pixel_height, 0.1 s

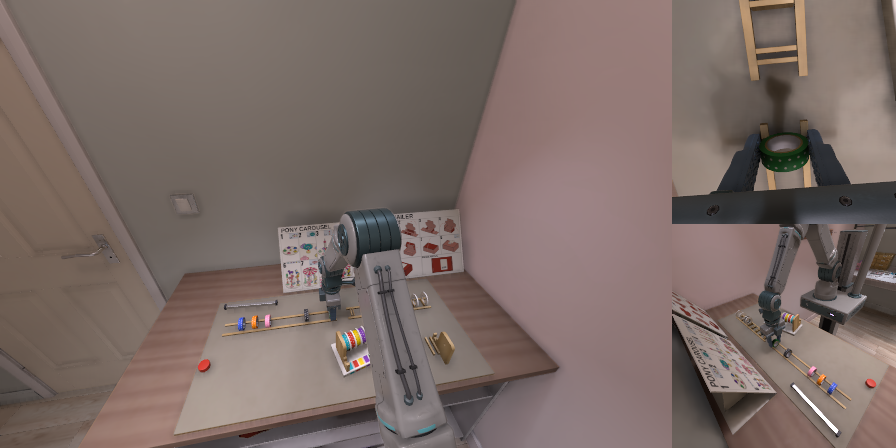R -14 705 565, 1 100 0, 16 0 -99, 43. Base. Camera 739, 0 50 87, 100 0 0

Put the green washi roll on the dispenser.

R332307051500500500498 B500500500
